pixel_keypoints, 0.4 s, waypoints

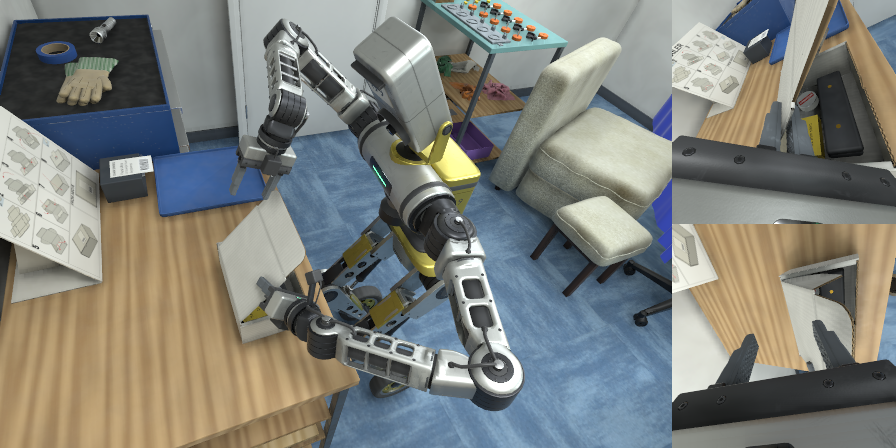R -188 -73 901, -46 73 51, 80 9 59, 66. L -152 129 884, -63 -36 69, 61 31 73, 8. Base. Camera 902, 10 -67 -73

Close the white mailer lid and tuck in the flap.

R454422465413484468449490471 L460631500433590498425587503 B500500500
